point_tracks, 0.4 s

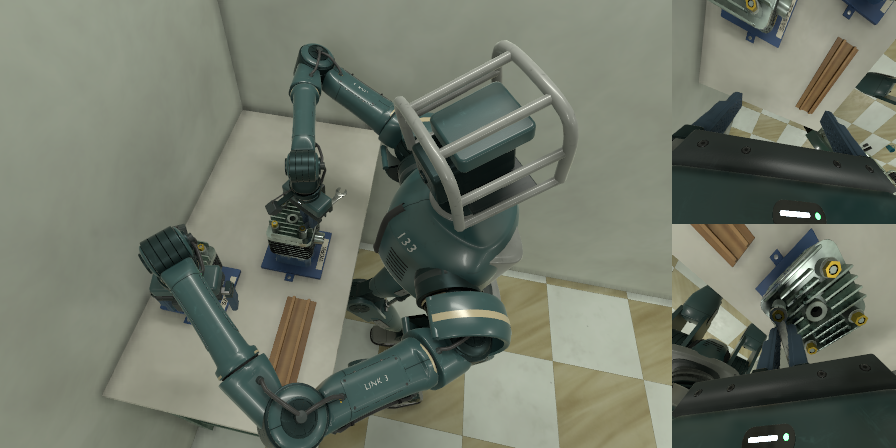R -63 -9 986, 1 51 86, -76 -55 34, 12. L -256 154 777, -2 54 84, 100 -1 2, 110. Base. Camera 1016, 1 -54 -84
0: (305.4, 191.0, 0.883)
1: (314.0, 223.1, 0.981)
2: (304.3, 215.9, 0.992)
10: (183.4, 276.1, 0.676)
11: (236.0, 302.6, 0.778)
12: (168.0, 303.3, 0.775)
base: (0.000, 0.000, 0.000)

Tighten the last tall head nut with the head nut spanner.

0: (307.0, 192.5, 0.881)
1: (313.1, 224.3, 0.979)
2: (308.6, 218.6, 0.988)
10: (183.3, 276.3, 0.676)
11: (235.9, 302.7, 0.778)
12: (168.0, 303.5, 0.775)
